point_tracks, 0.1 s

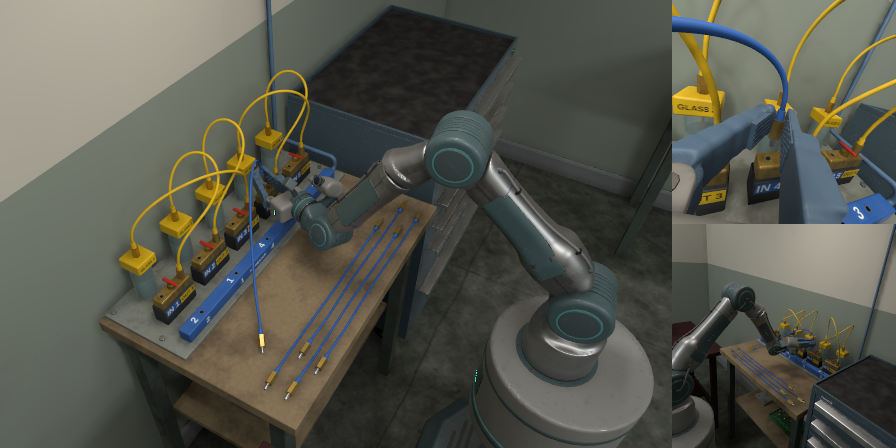R -175 -120 1417, -66 -54 52, 75 -44 49, 12. Base. Camera 1051, 3 -71 -70
0: (293.4, 199.4, 1.355)
1: (257.1, 176.1, 1.409)
2: (268.0, 170.7, 1.425)
base: (0.000, 0.000, 0.000)

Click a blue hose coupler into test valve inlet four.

0: (293.4, 199.1, 1.355)
1: (258.1, 175.4, 1.412)
2: (266.9, 171.1, 1.425)
